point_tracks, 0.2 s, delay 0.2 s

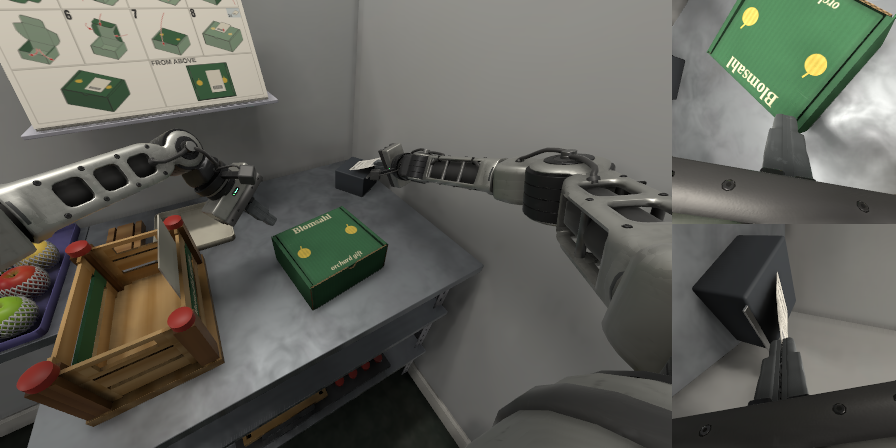R 132 -185 785, -34 -26 91, -41 -82 -39, 0. L -143 -10 545, 51 48 72, -40 87 -29, 0. Base. Head -24 41. Camera 504, 0 -75 -66
0: (399.6, 165.4, 0.677)
1: (378.7, 166.2, 0.789)
2: (376.5, 160.3, 0.781)
10: (222.0, 185.5, 0.458)
11: (265.9, 222.2, 0.542)
12: (270.3, 214.2, 0.548)
base: (0.000, 0.000, 0.000)
head: (-0.421, 0.722)

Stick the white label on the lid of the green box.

0: (398.7, 151.2, 0.621)
1: (377.2, 154.6, 0.734)
2: (374.8, 148.1, 0.727)
10: (205.1, 178.8, 0.468)
11: (252.8, 215.3, 0.548)
12: (257.0, 207.3, 0.555)
base: (0.000, 0.000, 0.001)
